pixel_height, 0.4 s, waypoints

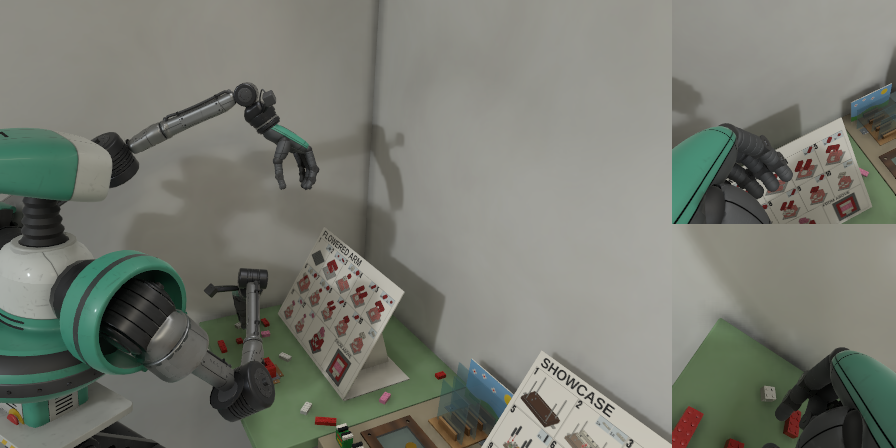R -232 818 1260, 0 100 6, -35 -6 94, 11, tips 15 28 124, 15 65 125, 6 43 74, -10 40 66, -21 39 59. L -79 379 1146, 5 94 -35, -91 -10 -40, 45, tips 15 -17 124, 21 -77 125, 4 -77 125, -13 -77 122, -28 -80 109. Base. Camera 878, 1 38 92, 100 -3 0

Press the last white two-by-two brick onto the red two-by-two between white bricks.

R236314048497451500500t501501500i500500500m500500499r500501499l501500500 L294182500500500500501t500500500i500500500m500500500l500500500 B500500500
